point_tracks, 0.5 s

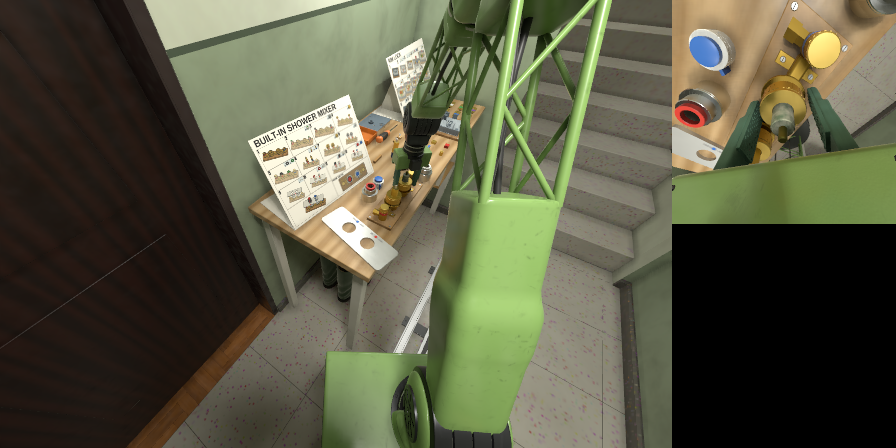R 243 -140 899, 0 66 75, 98 -14 12, 58. Camera 641, 0 -66 -75
0: (410.9, 154.6, 0.809)
1: (392.8, 185.0, 0.895)
2: (413.6, 182.4, 0.904)

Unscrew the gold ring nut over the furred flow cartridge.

0: (411.0, 154.5, 0.808)
1: (399.4, 184.1, 0.897)
2: (407.2, 183.0, 0.901)
